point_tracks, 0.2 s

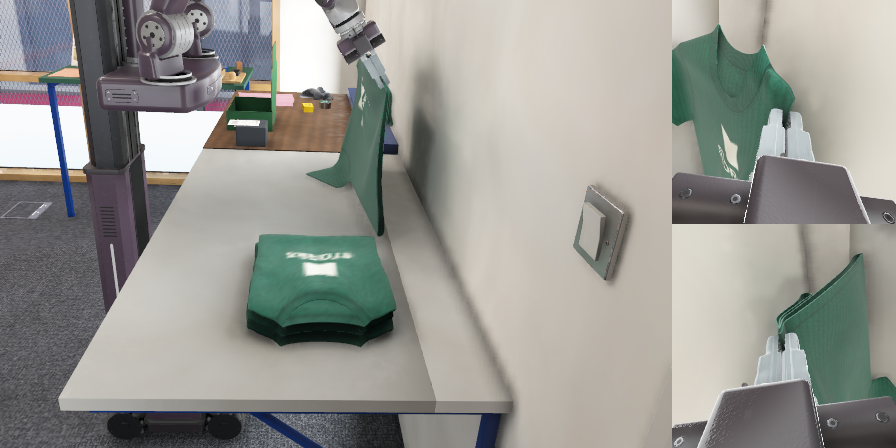R 104 -322 1276, 52 77 38, -85 49 19, 4. L 78 -579 1839, 52 77 38, 85 -49 -18, 5. Base. Camera 632, 5 -91 -41
0: (354.3, 31.8, 1.230)
1: (386.1, 76.6, 1.274)
2: (376.7, 82.4, 1.278)
10: (340.2, 10.4, 1.794)
11: (362.6, 42.0, 1.837)
12: (355.8, 46.3, 1.842)
base: (0.000, 0.000, 0.000)

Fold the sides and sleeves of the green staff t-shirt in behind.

0: (359.0, 20.6, 1.220)
1: (392.9, 64.4, 1.262)
2: (384.9, 70.1, 1.267)
10: (342.9, 2.9, 1.785)
11: (367.6, 32.9, 1.826)
12: (360.7, 38.0, 1.832)
